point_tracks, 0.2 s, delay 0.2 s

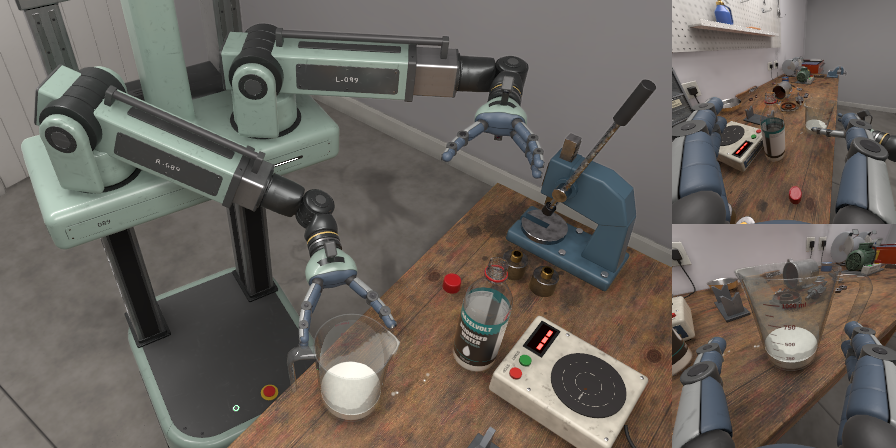R 17 175 1057, 23 82 -52, -97 17 -17, 126, tips 0 -75 145, 12 74 147, -12 74 147. L 262 -107 1060, -29 72 -63, -95 -16 26, 126, tips 0 75 145, 12 -74 147, -12 -74 147. Camera 954, 0 -71 -70
0: (329.0, 266.0, 1.120)
1: (387.3, 319.2, 1.070)
2: (302.5, 336.3, 1.045)
3: (0.000, -0.075, 0.145)
4: (0.012, 0.074, 0.147)
5: (-0.012, 0.074, 0.147)
10: (500.5, 115.0, 1.135)
11: (448.0, 153.5, 1.078)
12: (536.9, 164.8, 1.041)
13: (0.000, 0.075, 0.145)
14: (0.012, -0.074, 0.147)
15: (-0.012, -0.074, 0.147)

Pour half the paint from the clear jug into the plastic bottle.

0: (327.5, 245.1, 1.135)
1: (384.4, 297.5, 1.087)
2: (300.7, 313.5, 1.063)
3: (0.000, -0.076, 0.146)
10: (500.5, 115.0, 1.135)
11: (448.0, 153.5, 1.078)
12: (537.0, 164.9, 1.041)
